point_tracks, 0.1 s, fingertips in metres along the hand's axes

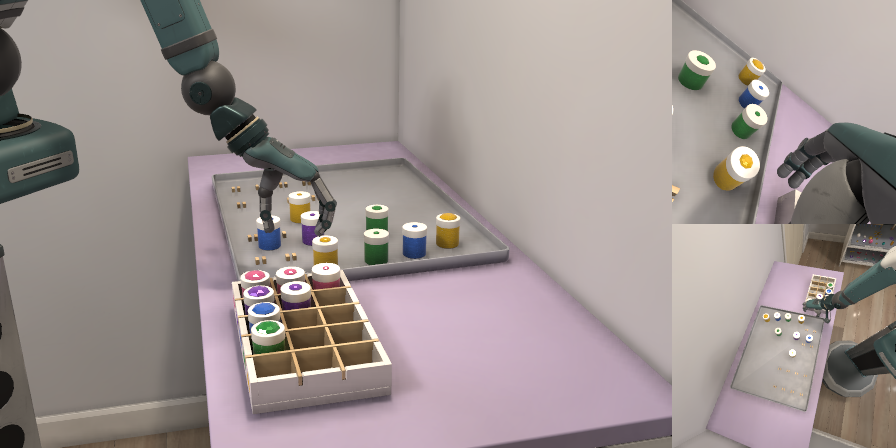R -62 0 1116, 2 95 32, 100 1 -9, 62, tips 15 8 125, 21 85 125, 4 85 126. Base. Camera 504, -2 -93 -37
0: (290.9, 145.1, 1.077)
1: (267.1, 222.8, 1.119)
2: (320.8, 223.4, 1.112)
3 thumb: (0.015, 0.008, 0.125)
4 index: (0.021, 0.085, 0.125)
5 middle: (0.004, 0.085, 0.126)
base: (0.000, 0.000, 0.000)

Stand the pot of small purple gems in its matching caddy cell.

0: (298.1, 134.6, 1.128)
1: (275.1, 209.7, 1.169)
2: (326.9, 208.5, 1.169)
5 middle: (0.004, 0.085, 0.125)
